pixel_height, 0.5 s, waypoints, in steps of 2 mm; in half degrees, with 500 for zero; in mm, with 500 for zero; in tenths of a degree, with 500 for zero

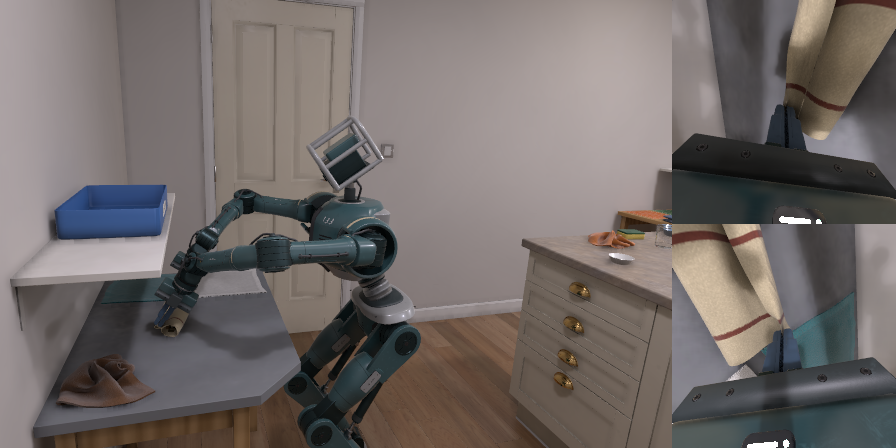R -528 611 1466, -54 84 -9, -83 -55 -11, 2. L -492 618 1239, -54 84 -7, 83 55 11, 2. Base. Camera 1426, 1 24 97, 100 -4 0

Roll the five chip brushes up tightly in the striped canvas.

R172290403500500498498 L158322400500500498499 B500500500
